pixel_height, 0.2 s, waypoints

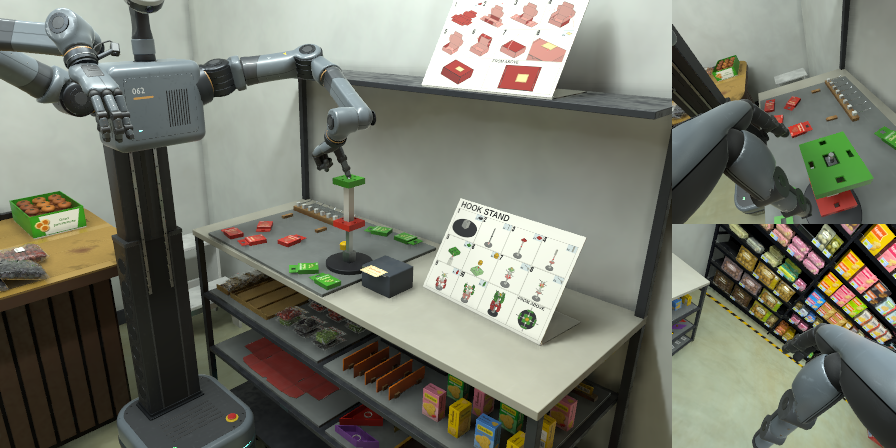R -465 216 1147, 0 100 0, 67 0 -74, 96, tips 17 -13 122, 29 106 123, 6 107 125, -18 107 121. L -9 453 1681, 25 93 26, 77 -3 -64, 56, tips 16 4 124, 28 -92 127, 6 -45 70, -13 -40 64. Base. Camera 806, 0 35 94, 100 1 0

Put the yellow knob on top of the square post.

R111129590 L334170352500500500501t500500500i501494498m500500503r500500502 B500500500
